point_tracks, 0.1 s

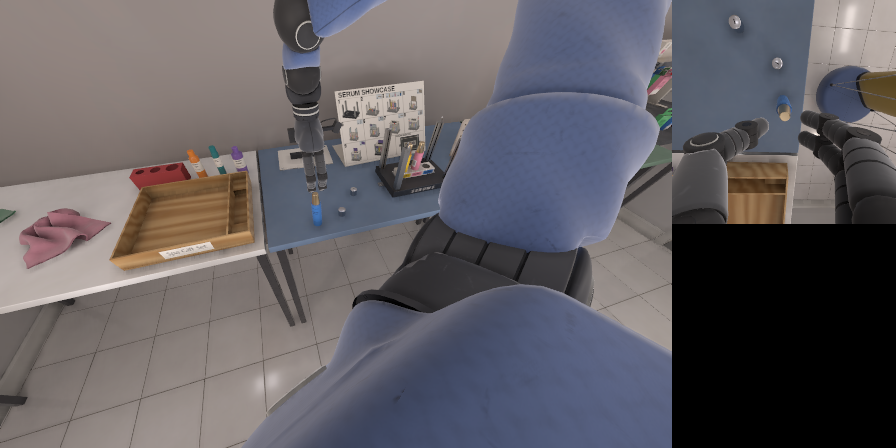R -65 -131 653, 2 68 73, 27 70 -66, 40, tips 0 -32 176, 15 31 178, -15 31 178. Base. Head -47 48. Camera 593, 0 -66 -75
0: (308.2, 138.7, 0.566)
1: (310.6, 172.5, 0.673)
2: (314.8, 184.2, 0.633)
3: (0.000, -0.032, 0.176)
4: (0.015, 0.031, 0.178)
5: (-0.015, 0.031, 0.178)
base: (0.000, 0.000, 0.000)
head: (-0.814, 0.843)

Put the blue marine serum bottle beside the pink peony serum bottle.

0: (309.3, 144.4, 0.578)
1: (311.1, 176.8, 0.685)
2: (315.2, 188.5, 0.645)
